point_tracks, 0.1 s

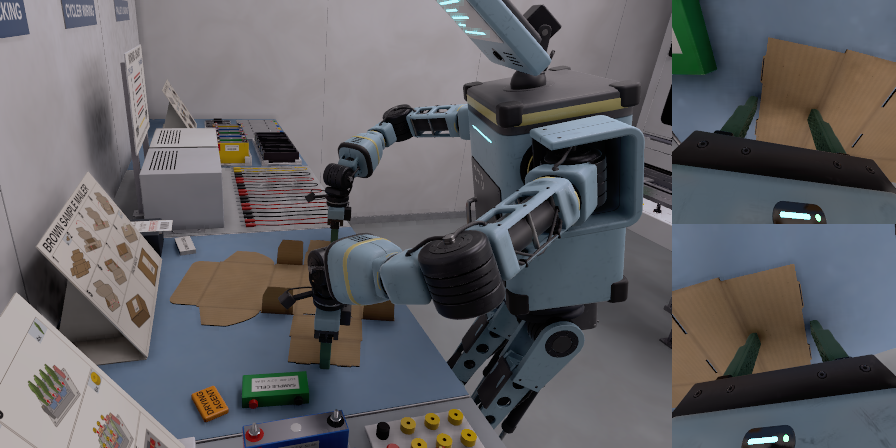R -5 55 1448, -7 94 34, 4 -34 94, 70. L -20 261 978, -5 89 45, 5 -45 89, 71. Base. Camera 647, 5 -91 -40
0: (335.8, 203.9, 1.407)
1: (332.6, 246.6, 1.405)
2: (333.8, 235.6, 1.490)
10: (328.0, 301.3, 0.924)
11: (326.8, 333.8, 1.019)
12: (323.7, 363.9, 0.937)
base: (0.000, 0.000, 0.000)

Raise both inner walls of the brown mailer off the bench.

0: (335.6, 206.8, 1.402)
1: (332.7, 249.6, 1.399)
2: (333.8, 238.9, 1.483)
10: (327.6, 302.3, 0.933)
11: (326.9, 333.5, 1.030)
12: (323.8, 363.6, 0.950)
